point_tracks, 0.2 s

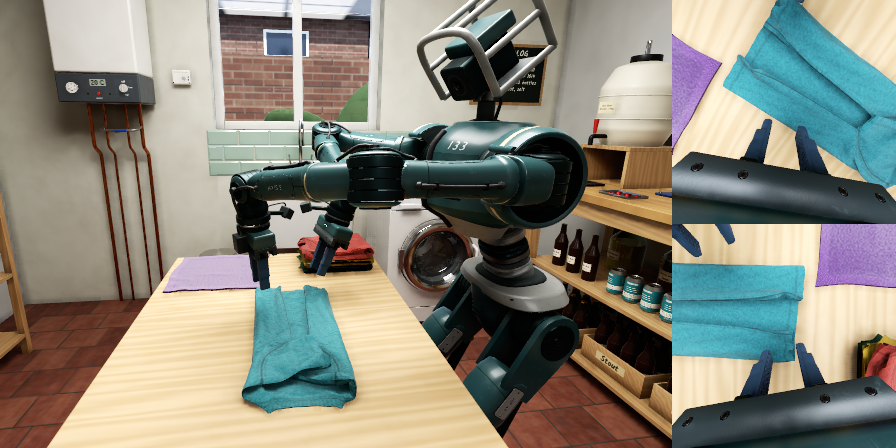R -43 107 985, -36 92 16, -41 -31 86, 34. L -163 121 868, 4 94 34, 51 27 -82, 34. Base. Camera 1230, 1 -97 -26
0: (335.2, 221.5, 0.966)
1: (321.9, 270.7, 0.962)
2: (313.6, 261.9, 1.008)
10: (253.7, 227.1, 0.827)
11: (264.5, 283.6, 0.847)
12: (255.7, 274.0, 0.890)
base: (0.000, 0.000, 0.000)

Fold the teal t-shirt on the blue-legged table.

0: (335.8, 224.0, 0.965)
1: (321.9, 273.1, 0.961)
2: (315.2, 264.4, 1.009)
10: (255.0, 227.6, 0.859)
11: (264.1, 282.8, 0.873)
12: (258.2, 273.4, 0.920)
